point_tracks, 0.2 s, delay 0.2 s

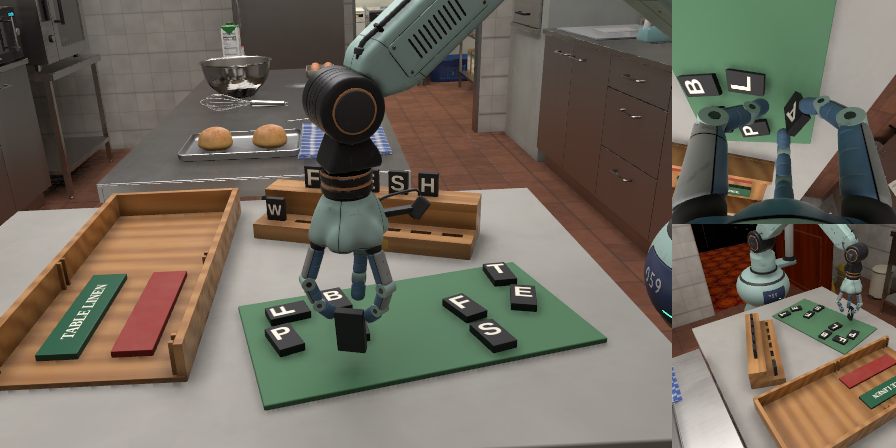R 21 98 800, 5 91 42, -25 42 -87, 41, tips 0 -28 146, 25 14 146, -25 14 147. Base. Camera 481, -4 -93 -37
0: (347.2, 213.8, 0.750)
1: (357.1, 289.5, 0.826)
2: (345.8, 315.2, 0.773)
3: (0.000, -0.028, 0.146)
4: (0.025, 0.014, 0.146)
5: (-0.025, 0.014, 0.147)
base: (0.000, 0.000, 0.000)

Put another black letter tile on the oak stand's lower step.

0: (342.2, 183.5, 0.793)
1: (355.3, 262.5, 0.858)
2: (338.1, 276.2, 0.827)
3: (0.000, -0.024, 0.145)
4: (0.019, 0.011, 0.144)
5: (-0.019, 0.011, 0.145)
